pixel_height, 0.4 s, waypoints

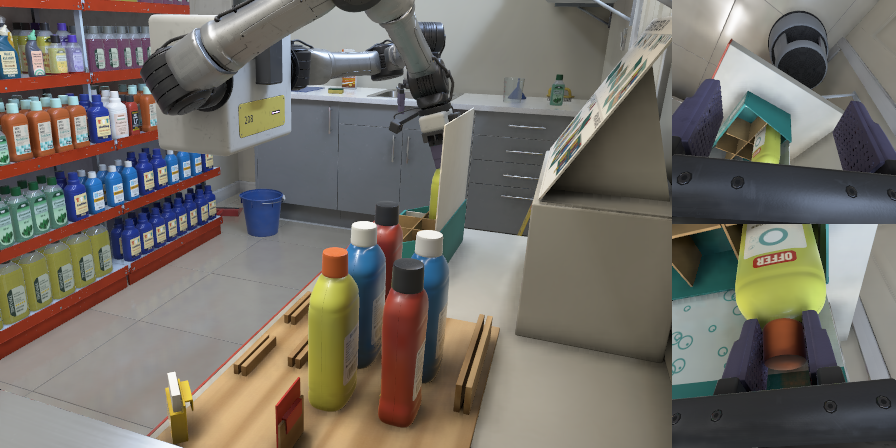R 240 265 1208, 27 96 -11, 39 0 92, 31. L 221 193 1478, 0 100 0, 100 0 6, 94. Camera 461, 1 32 95, 100 -2 0

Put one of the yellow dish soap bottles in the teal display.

R445162189500500501521 L421108268
